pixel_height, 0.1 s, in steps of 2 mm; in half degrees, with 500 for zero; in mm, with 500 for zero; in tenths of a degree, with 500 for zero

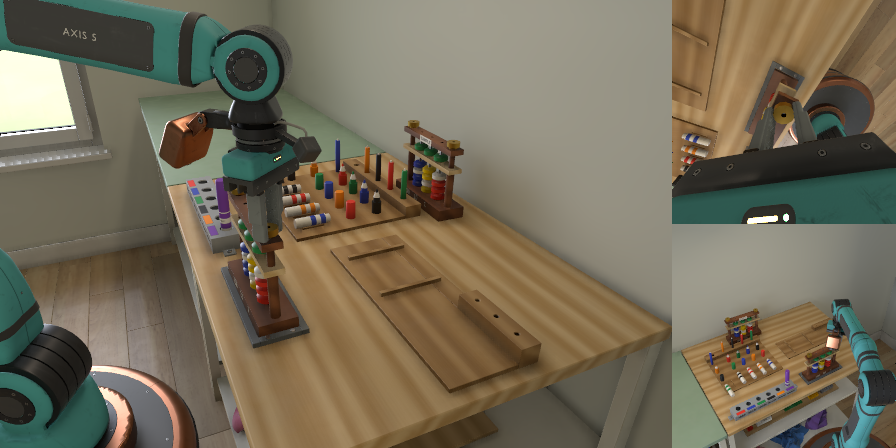R -100 320 624, 0 100 0, -46 0 -89, 26. Base. Camera 1258, -1 45 89, 100 1 0

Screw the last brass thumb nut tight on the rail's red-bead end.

R267227469500564500475 B500500500
